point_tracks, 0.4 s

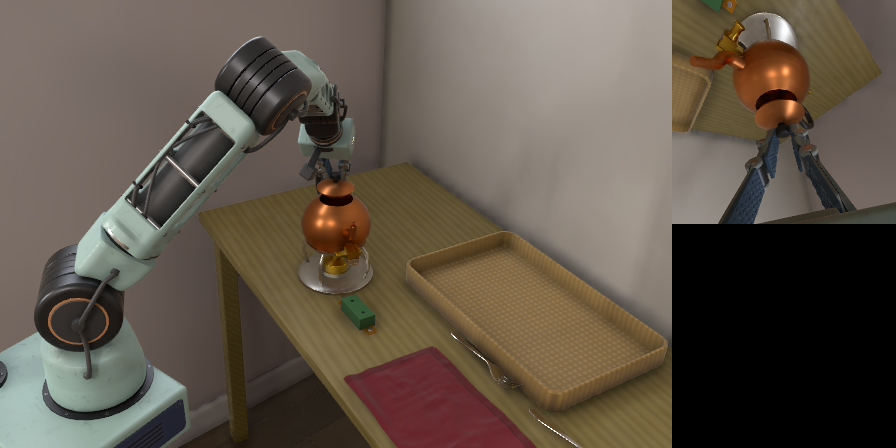R -1 -108 1513, 10 33 94, -98 -10 14, 20. Base. Camera 935, 1 -86 -51
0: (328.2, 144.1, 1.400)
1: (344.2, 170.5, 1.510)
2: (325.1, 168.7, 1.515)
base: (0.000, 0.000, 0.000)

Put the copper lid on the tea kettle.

0: (328.4, 145.6, 1.401)
1: (340.0, 171.5, 1.512)
2: (330.2, 170.6, 1.515)
